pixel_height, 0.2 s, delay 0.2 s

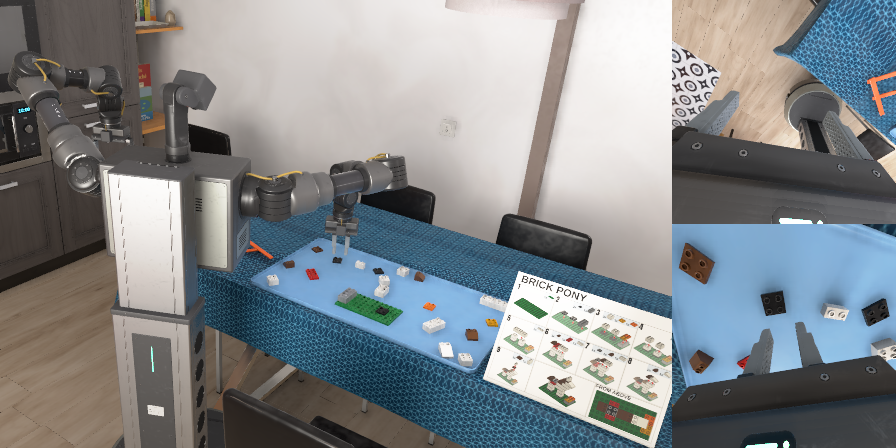R 79 964 1913, 1 100 -1, 100 -1 -9, 30. L -709 714 1997, 0 100 0, 99 0 -15, 110. Base. Camera 1025, 3 41 91, 100 -7 0

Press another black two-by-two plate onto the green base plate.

R338249052501495500500 L113159311 B500500500
